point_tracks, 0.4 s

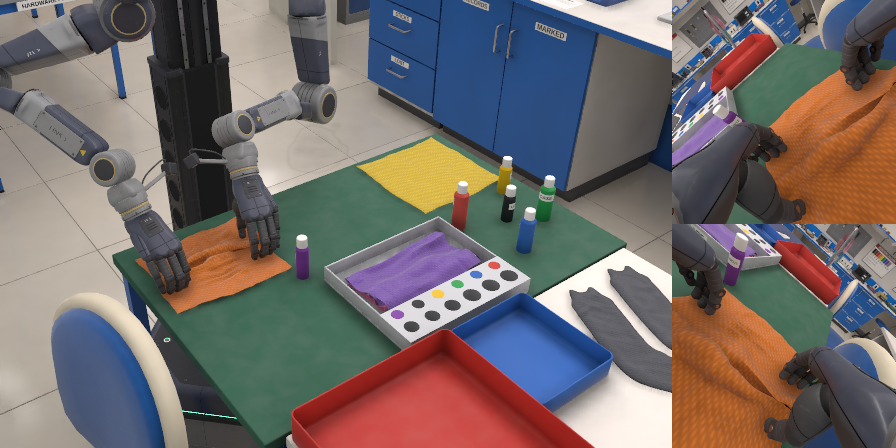R -322 100 1497, 4 81 59, 69 41 -60, 54, tips 15 12 124, 21 81 126, 4 81 125, -13 82 122, -28 84 110. L -179 39 1585, -4 84 54, -46 -50 74, 66, tips 15 -6 124, 21 -87 125, 4 -87 125, -13 -88 122, -27 -89 109. Base. Camera 958, 0 -82 -57
0: (159.8, 224.7, 1.426)
1: (160.5, 265.6, 1.520)
2: (181.4, 282.4, 1.475)
3: (0.015, 0.012, 0.124)
4: (0.021, 0.081, 0.126)
5: (0.004, 0.081, 0.125)
6: (-0.013, 0.082, 0.122)
7: (-0.028, 0.084, 0.110)
10: (247.4, 192.1, 1.520)
11: (241.1, 231.5, 1.616)
12: (256.6, 252.8, 1.553)
13: (0.015, -0.006, 0.124)
14: (0.021, -0.087, 0.125)
15: (0.004, -0.087, 0.125)
16: (-0.013, -0.088, 0.122)
17: (-0.027, -0.089, 0.109)
base: (0.000, 0.000, 0.000)

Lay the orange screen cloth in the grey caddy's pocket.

0: (159.5, 225.8, 1.428)
1: (162.7, 268.7, 1.516)
2: (178.5, 281.4, 1.482)
3: (0.016, 0.028, 0.123)
4: (0.021, 0.074, 0.125)
5: (0.004, 0.078, 0.124)
6: (-0.013, 0.076, 0.122)
7: (-0.028, 0.078, 0.110)
10: (247.4, 193.1, 1.521)
11: (242.7, 234.5, 1.611)
12: (255.0, 251.4, 1.561)
13: (0.016, -0.021, 0.124)
14: (0.021, -0.080, 0.125)
15: (0.004, -0.083, 0.125)
16: (-0.013, -0.081, 0.122)
17: (-0.027, -0.083, 0.109)
